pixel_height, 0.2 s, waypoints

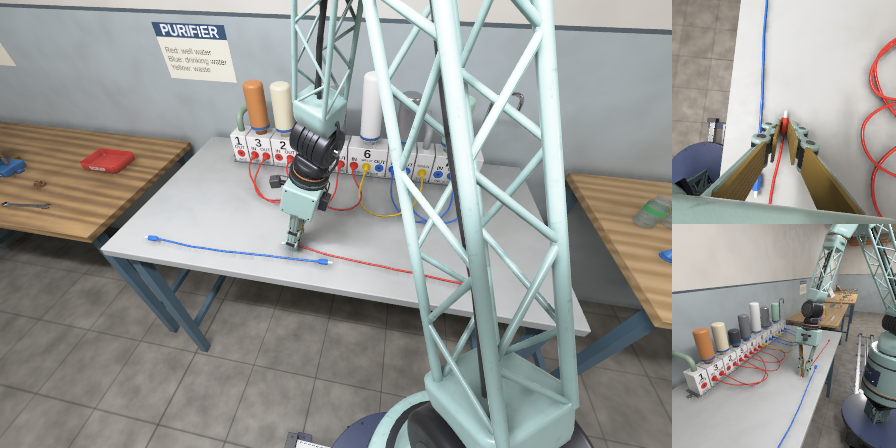R -121 625 561, -25 97 6, 25 0 97, 15. Base. Head -24 45. Camera 651, 0 70 71, 100 0 0

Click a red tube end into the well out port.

R291234050500500500485 B500500500
